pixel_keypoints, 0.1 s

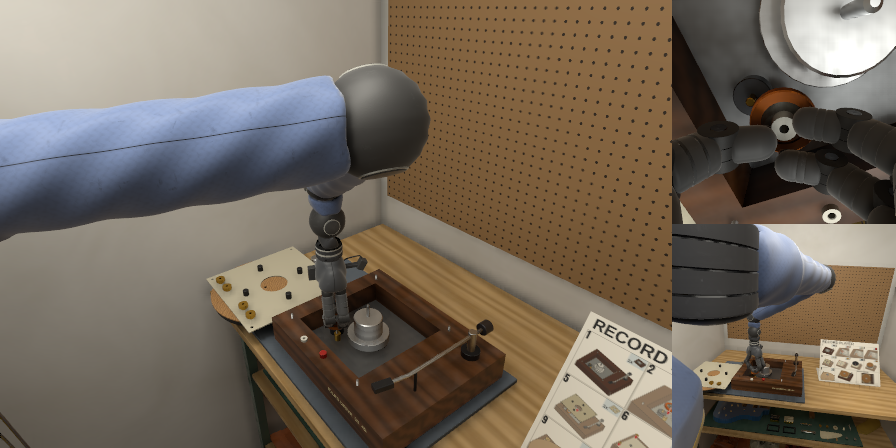R -7 225 1075, 4 88 46, 18 45 -87, 4, tips 0 -16 159, 15 15 161, -15 5 158. Base. Camera 796, -5 -88 -47

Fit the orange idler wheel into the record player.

R495578500496638498498644503t500506497i500491495m500501500 B500500500
